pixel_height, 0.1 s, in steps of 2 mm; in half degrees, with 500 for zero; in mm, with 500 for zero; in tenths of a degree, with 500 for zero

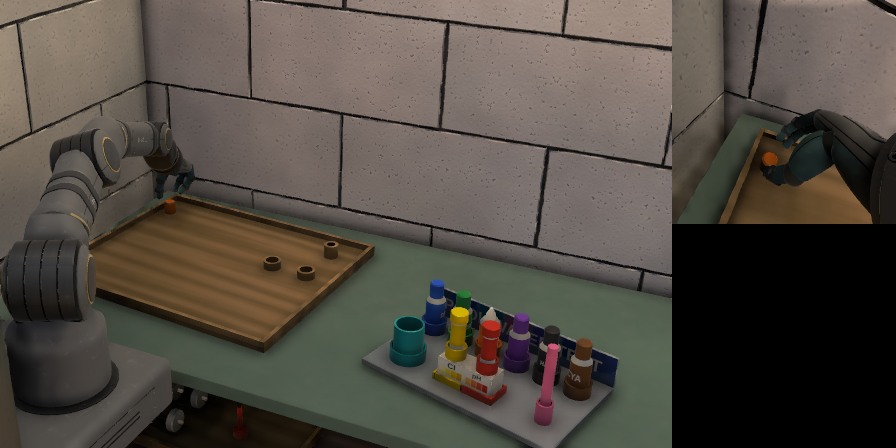R -327 770 1738, -31 91 28, 66 0 75, 36, tips 12 15 104, 20 64 105, 5 63 105. Base. Camera 1692, 1 44 90, 100 -2 0

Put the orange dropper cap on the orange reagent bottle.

R169191458500491500501t500500500i500500500m500500500 B500500500
